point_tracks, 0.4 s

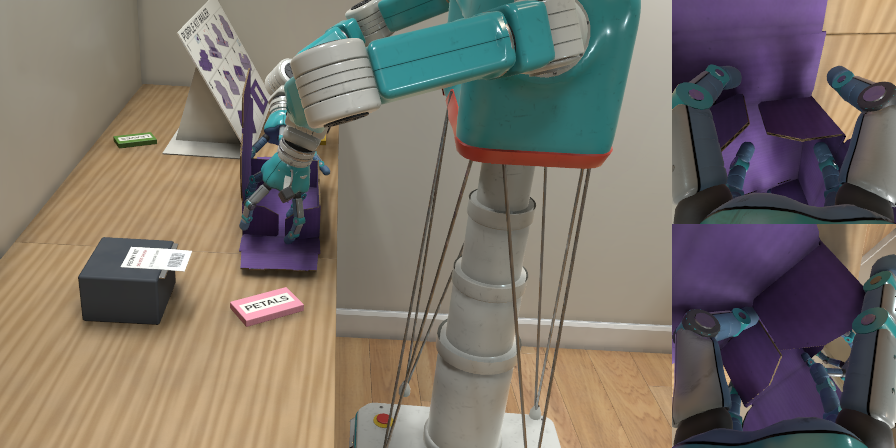R -105 -103 1516, 0 92 -40, 6 -40 -92, 72, tips 0 -37 122, 86 0 117, 0 48 123, -70 0 122. L -116 -10 1332, -36 78 51, -66 17 -73, 95, tips 0 55 123, 54 0 123, 0 -53 123, -54 0 123. Base. Camera 1433, 6 -89 -45
0: (283.2, 117.9, 1.563)
1: (281.5, 181.1, 1.558)
2: (281.2, 159.8, 1.474)
3: (0.000, -0.037, 0.122)
4: (0.086, 0.000, 0.117)
5: (0.000, 0.048, 0.123)
6: (-0.070, 0.000, 0.122)
10: (291.2, 160.2, 1.271)
11: (243.1, 222.9, 1.290)
12: (291.2, 212.0, 1.374)
13: (0.000, 0.055, 0.123)
14: (0.054, 0.000, 0.123)
15: (0.000, -0.053, 0.123)
16: (-0.054, 0.000, 0.123)
base: (0.000, 0.000, 0.000)

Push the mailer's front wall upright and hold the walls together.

0: (283.6, 119.9, 1.564)
1: (282.2, 185.3, 1.569)
2: (281.7, 159.5, 1.466)
3: (0.000, -0.058, 0.121)
4: (0.080, 0.000, 0.121)
6: (-0.064, 0.000, 0.125)
10: (291.3, 161.1, 1.265)
11: (242.8, 223.2, 1.289)
12: (291.5, 210.5, 1.372)
15: (0.000, -0.054, 0.123)
16: (-0.056, 0.000, 0.122)
